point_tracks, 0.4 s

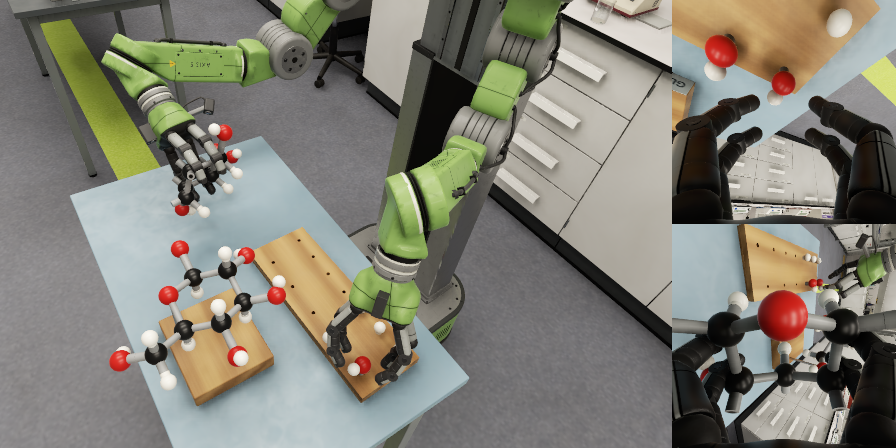R -227 -74 834, 53 85 0, 37 -24 -90, 92, tips 16 -58 146, 18 51 145, -18 52 145, -18 -51 145. L 41 197 688, -24 89 38, 92 33 -20, 46, tips 19 31 146, 18 -31 146, -18 -31 146, -18 31 146. Base. Camera 716, 8 -68 -73
0: (169.5, 123.1, 0.834)
1: (201.7, 190.5, 0.884)
2: (209.9, 170.2, 0.783)
3: (0.016, -0.058, 0.146)
4: (0.018, 0.051, 0.145)
5: (-0.018, 0.052, 0.145)
6: (-0.018, -0.051, 0.145)
10: (386.0, 289.2, 0.642)
11: (384.5, 367.5, 0.681)
12: (341.9, 350.0, 0.694)
13: (0.019, 0.031, 0.146)
14: (0.018, -0.031, 0.146)
15: (-0.018, -0.031, 0.146)
16: (-0.018, 0.031, 0.146)
base: (0.000, 0.000, 0.000)

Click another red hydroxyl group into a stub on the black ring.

0: (169.3, 123.1, 0.834)
1: (202.0, 189.3, 0.877)
2: (209.0, 171.9, 0.790)
3: (0.018, -0.022, 0.144)
4: (0.018, 0.003, 0.138)
5: (-0.018, 0.002, 0.137)
6: (-0.017, -0.002, 0.138)
10: (381.4, 298.7, 0.660)
11: (373.8, 371.3, 0.702)
12: (345.8, 359.7, 0.711)
13: (0.019, 0.019, 0.146)
14: (0.018, -0.020, 0.146)
15: (-0.018, -0.019, 0.146)
16: (-0.018, 0.019, 0.146)
